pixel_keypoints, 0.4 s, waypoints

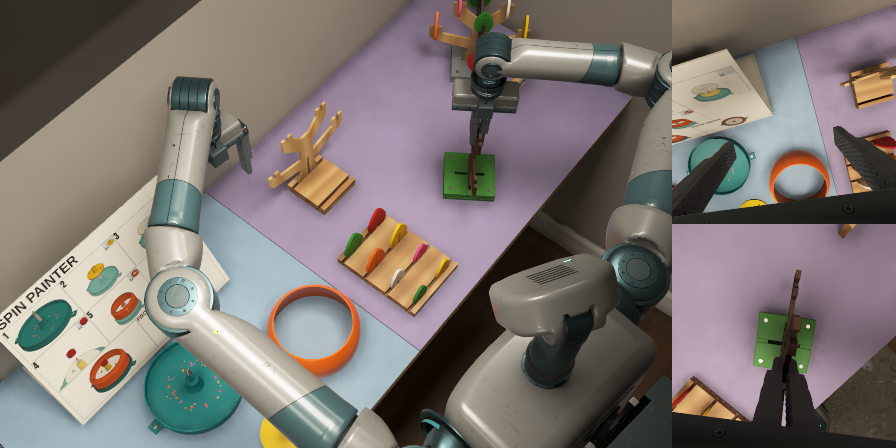R 303 -185 1824, 2 52 86, 100 6 -6, 5. L -224 -70 1599, 3 52 86, 75 -58 33, 128. Camera 1636, -3 -51 -86

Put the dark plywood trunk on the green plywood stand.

R646324506634375506642376506 L371388500
